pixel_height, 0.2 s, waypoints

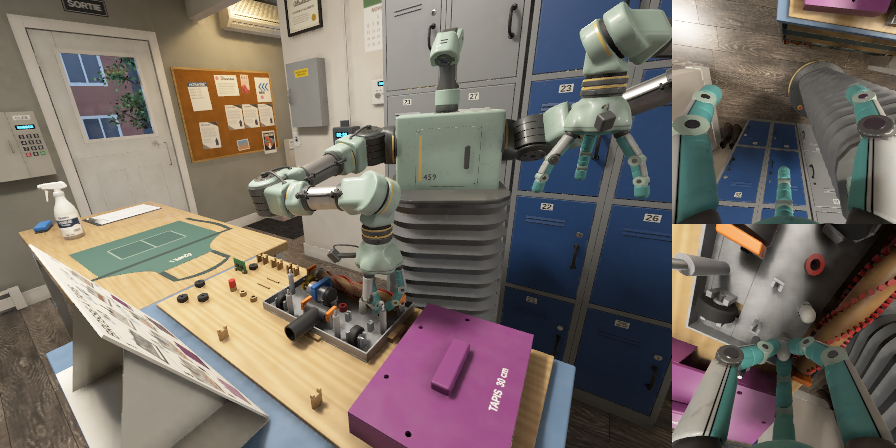R 66 389 561, 2 100 -1, 63 0 78, 10, tips 0 -13 146, 11 6 146, -12 7 146. L 451 158 570, 0 100 0, -100 0 4, 142, tips 0 82 147, 71 -41 147, -71 -41 147. Base. Camera 445, -2 34 94, 100 7 0

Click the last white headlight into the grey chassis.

R380306051500500500490t500513493i483491490m517490489 L583182287 B500500500
